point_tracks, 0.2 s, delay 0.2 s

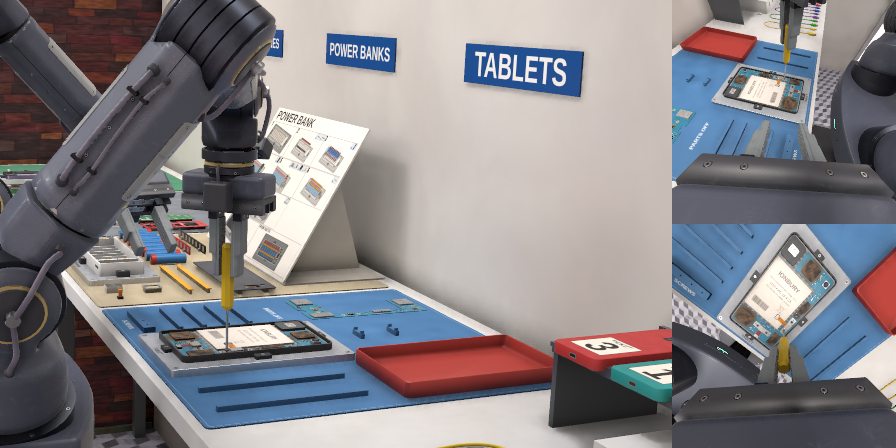R -138 54 1434, -3 98 18, 95 9 -30, 15. L -261 29 1605, 42 75 -51, -82 7 -56, 40. Base. Camera 1301, 4 -98 -18
0: (228.3, 172.2, 1.412)
1: (214.4, 263.7, 1.440)
2: (239.5, 266.4, 1.429)
10: (126.1, 181.7, 1.667)
11: (133.7, 244.9, 1.589)
12: (171.8, 241.4, 1.622)
base: (0.000, 0.000, 0.000)

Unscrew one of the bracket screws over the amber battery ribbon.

0: (228.0, 168.1, 1.411)
1: (223.9, 259.4, 1.442)
2: (229.3, 262.7, 1.424)
10: (125.7, 181.6, 1.666)
11: (133.3, 244.8, 1.588)
12: (171.4, 241.3, 1.622)
